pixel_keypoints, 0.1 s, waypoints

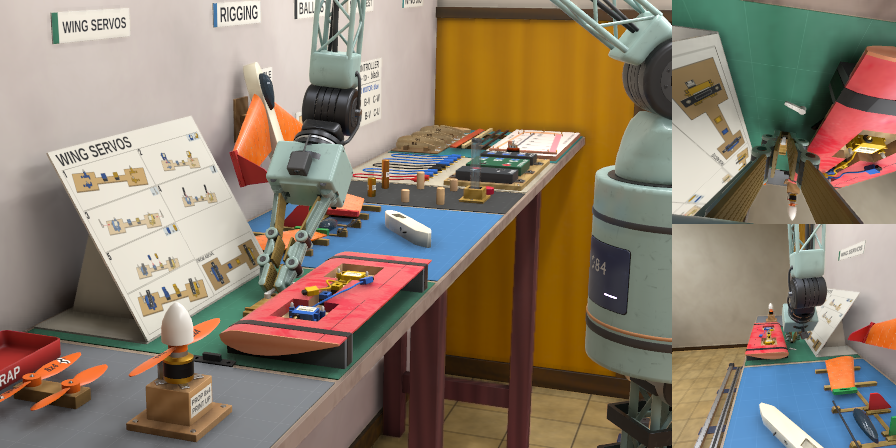R -95 86 1670, -26 84 -48, 93 9 -35, 14. Base. Camera 504, 0 -97 -23

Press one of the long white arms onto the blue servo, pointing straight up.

R460484500434578499445579502 B500500500
